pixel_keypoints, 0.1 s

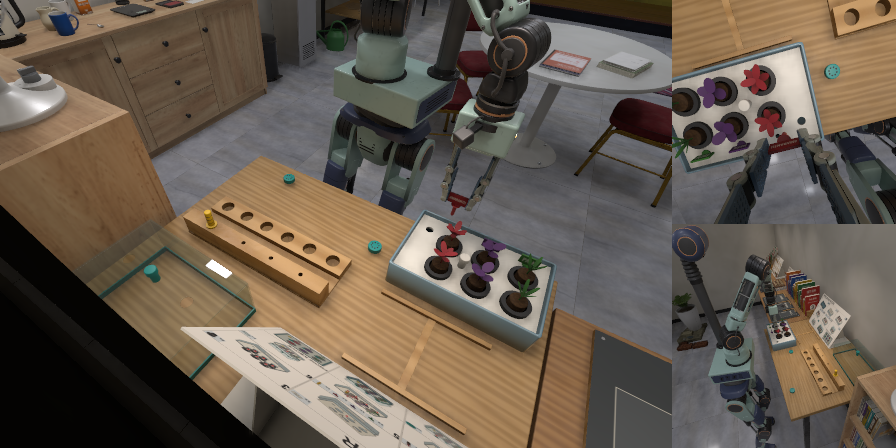R 253 -59 680, -3 69 72, -84 -41 35, 39. Camera 644, 3 -69 -73

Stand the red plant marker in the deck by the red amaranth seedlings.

R651394542643472539618457535
